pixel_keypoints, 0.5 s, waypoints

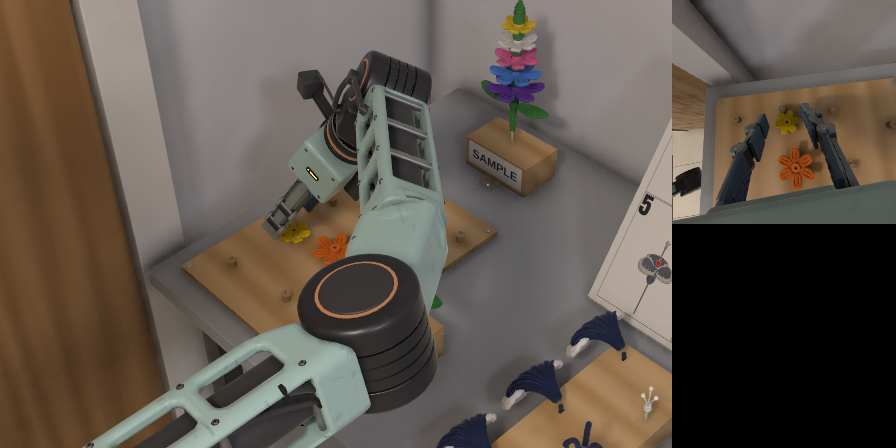R -50 -17 1344, -37 41 84, 64 -54 55, 51. Base. Camera 919, -6 -75 -66

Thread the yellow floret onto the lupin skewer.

R496429510441517511478474508 B500500500
